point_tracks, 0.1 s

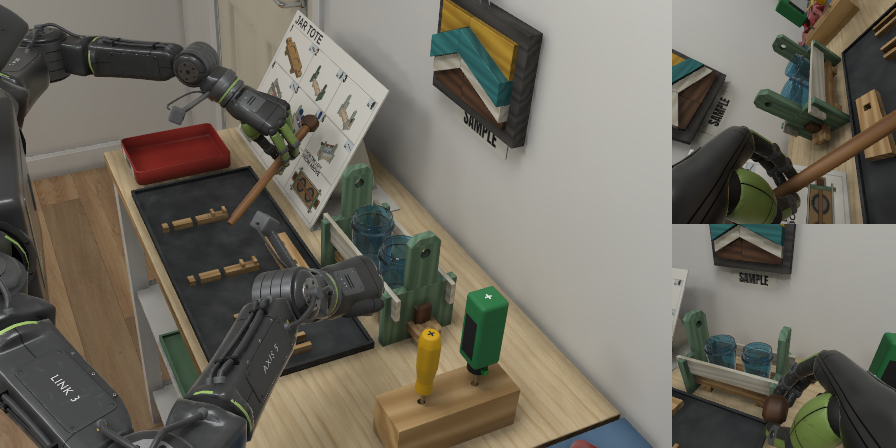R 10 96 1170, -10 33 94, 90 -38 23, 23, tips 16 27 124, 23 67 125, 7 64 125, -10 43 56, -22 42 51. L -98 -123 1518, 38 65 65, -77 -17 62, 10, tips 15 -33 124, 24 -58 126, 7 -59 125, -10 -42 56, -22 -41 51. Base. Camera 916, 2 -82 -57
0: (352.4, 267.6, 1.058)
1: (328.2, 297.6, 1.165)
2: (355.9, 285.2, 1.175)
3: (0.016, 0.027, 0.124)
4: (0.023, 0.067, 0.125)
5: (0.007, 0.064, 0.125)
6: (-0.010, 0.043, 0.056)
7: (-0.022, 0.042, 0.051)
10: (251.7, 106.0, 1.439)
11: (275.3, 154.1, 1.527)
12: (287.5, 156.1, 1.509)
13: (0.015, -0.033, 0.124)
14: (0.024, -0.058, 0.126)
15: (0.007, -0.059, 0.125)
16: (-0.010, -0.042, 0.056)
17: (-0.022, -0.041, 0.051)
base: (0.000, 0.000, 0.000)

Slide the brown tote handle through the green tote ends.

0: (352.4, 267.7, 1.057)
1: (333.1, 295.5, 1.167)
2: (351.1, 287.4, 1.173)
3: (0.017, 0.039, 0.121)
4: (0.022, 0.057, 0.123)
5: (0.007, 0.061, 0.124)
10: (255.4, 100.9, 1.444)
11: (280.0, 150.2, 1.528)
12: (288.9, 150.3, 1.518)
13: (0.017, -0.052, 0.117)
14: (0.022, -0.047, 0.121)
15: (0.005, -0.051, 0.121)
16: (-0.011, -0.042, 0.057)
17: (-0.021, -0.041, 0.051)
